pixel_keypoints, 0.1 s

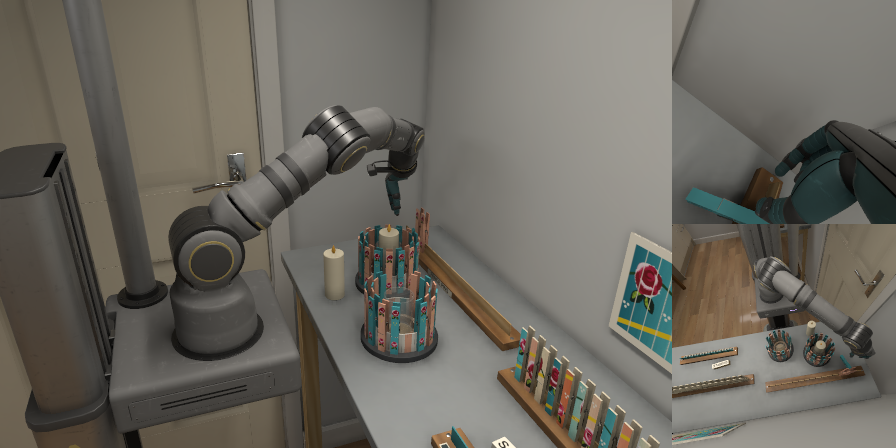R 142 -38 1283, 9 94 32, -10 -32 94, 15, tips 13 20 104, 13 58 106, 5 36 62. Base. Camera 634, -2 -90 -43

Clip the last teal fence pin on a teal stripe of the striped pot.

R554406508559480511555476505t500500501i500500500m500500499 B500500500
